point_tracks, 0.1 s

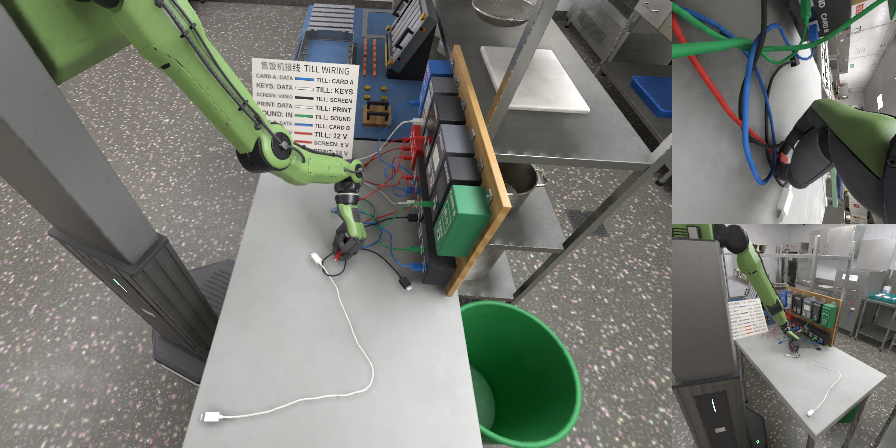R 8 80 940, -51 79 35, 66 61 -44, 2, tips 13 36 122, 15 63 124, 6 44 70, -10 41 62. Base. Camera 1628, 2 -61 -79
0: (361.3, 217.4, 0.898)
1: (335.4, 249.4, 0.945)
2: (340.7, 254.7, 0.935)
3: (0.013, 0.036, 0.122)
4: (0.015, 0.063, 0.124)
5: (0.006, 0.044, 0.070)
6: (-0.010, 0.041, 0.062)
base: (0.000, 0.000, 0.000)

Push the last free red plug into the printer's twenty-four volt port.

0: (360.9, 217.9, 0.902)
1: (334.7, 249.3, 0.949)
2: (340.7, 255.2, 0.939)
3: (0.015, 0.033, 0.124)
4: (0.015, 0.064, 0.124)
5: (0.006, 0.044, 0.068)
6: (-0.010, 0.041, 0.061)
